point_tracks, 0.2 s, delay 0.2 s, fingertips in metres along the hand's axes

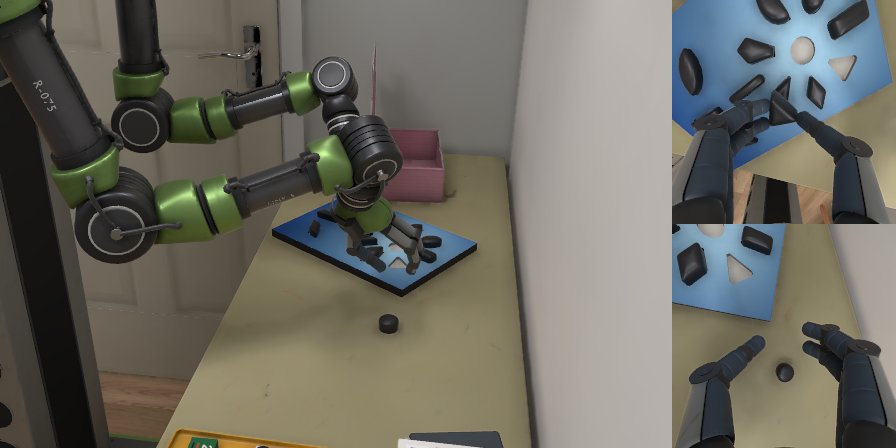R 93 60 1207, 47 68 56, 82 -11 -56, 41, tips 0 -30 146, 12 28 146, -12 28 146. L 36 -16 1371, 11 90 43, 17 40 -90, 27, tips 0 22 145, 12 -22 146, -12 -23 146. Base. Camera 1487, 0 -89 -46
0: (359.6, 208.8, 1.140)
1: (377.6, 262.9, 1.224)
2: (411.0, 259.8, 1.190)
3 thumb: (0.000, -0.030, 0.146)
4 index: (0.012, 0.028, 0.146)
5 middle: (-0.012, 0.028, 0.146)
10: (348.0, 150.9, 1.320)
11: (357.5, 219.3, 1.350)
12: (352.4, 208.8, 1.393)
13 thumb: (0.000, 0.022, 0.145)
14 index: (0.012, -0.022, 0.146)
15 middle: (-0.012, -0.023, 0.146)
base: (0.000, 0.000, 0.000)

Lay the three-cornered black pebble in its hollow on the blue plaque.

0: (370.4, 213.3, 1.108)
1: (379.2, 272.3, 1.190)
2: (399.7, 288.0, 1.140)
10: (392.4, 160.3, 1.279)
11: (392.8, 230.0, 1.312)
12: (377.9, 224.5, 1.332)
13 thumb: (0.000, 0.016, 0.143)
14 index: (0.012, -0.017, 0.145)
15 middle: (-0.012, -0.016, 0.145)
